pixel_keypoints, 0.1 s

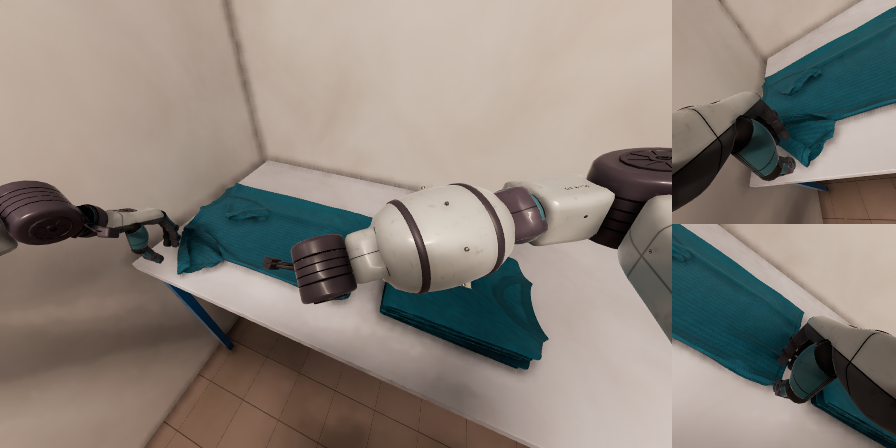R 7 148 557, 0 73 68, 38 -63 68, 30, tips 21 33 153, 30 83 155, 6 83 155. L -466 68 608, -1 74 68, -10 67 -73, 35, tips 21 -31 153, 30 -86 155, 6 -86 154. Base. Head 9 43. Camera 560, 0 -73 -68

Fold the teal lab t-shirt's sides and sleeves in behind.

R502542504499597509505577500t500503499i500498499m500499500 L303487504323545509335527498t500499500i500502500m500500500 B500500500 E500500
